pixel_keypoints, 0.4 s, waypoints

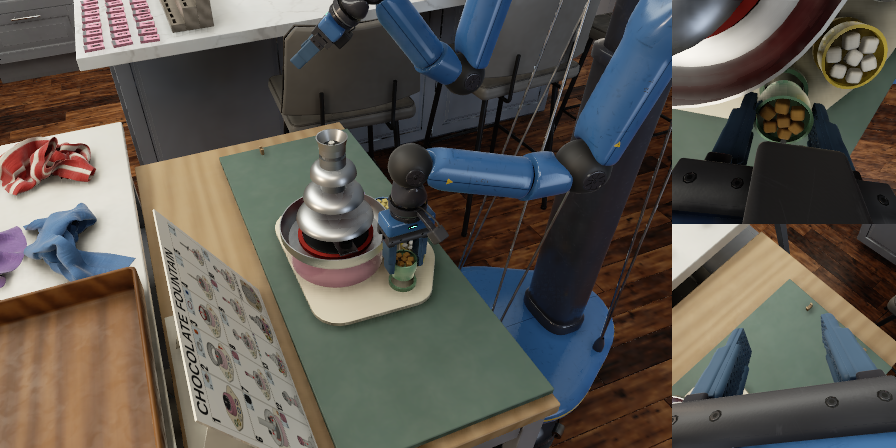R -73 -382 1237, -66 44 61, 25 -63 73, 68. L 132 72 1074, 3 77 64, 94 -25 25, 50. Base. Camera 835, -3 -76 -64

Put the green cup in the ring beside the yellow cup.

R502193500 L569490507580554506552566508 B500500500
